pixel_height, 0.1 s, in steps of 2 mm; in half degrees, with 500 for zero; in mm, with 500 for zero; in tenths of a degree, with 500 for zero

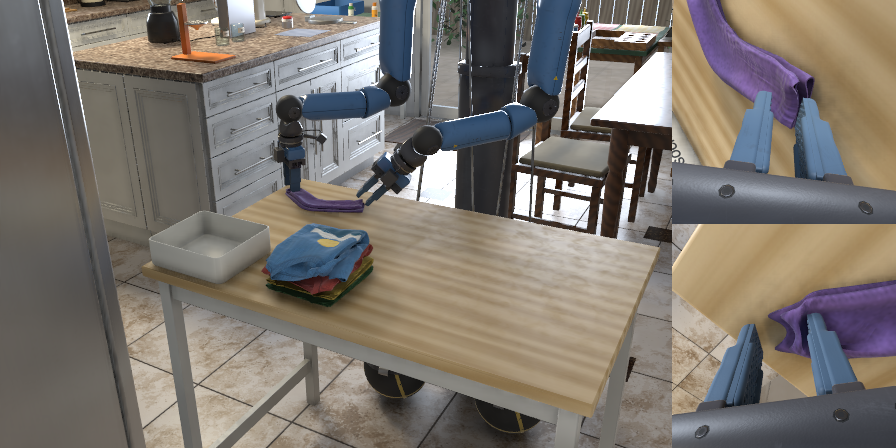R -148 706 1850, -3 100 7, 40 8 -92, 38. L 55 686 1691, -69 71 14, 69 71 -14, 22. Base. Camera 1505, -1 41 91, 100 3 0

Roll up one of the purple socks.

R291183399497500499500 L369191415 B500500500
